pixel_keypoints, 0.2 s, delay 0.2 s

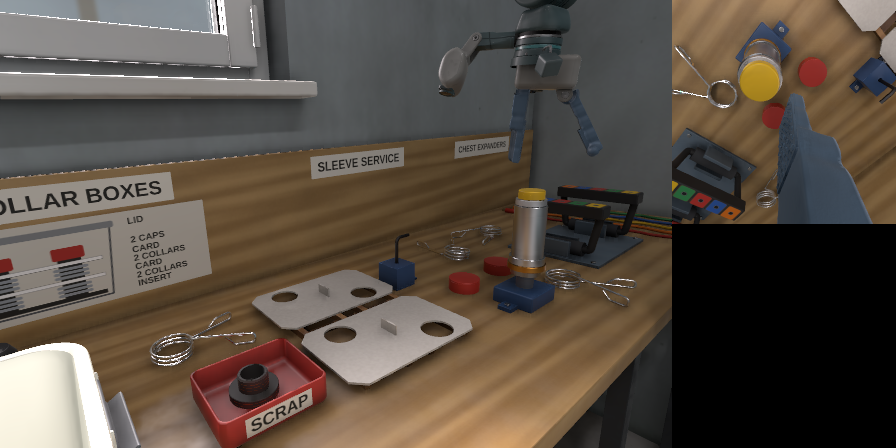R 301 -112 638, -3 96 29, -88 -16 45, 90. Camera 1099, -4 -97 -25

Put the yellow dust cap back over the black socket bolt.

R695272498720394498647386498
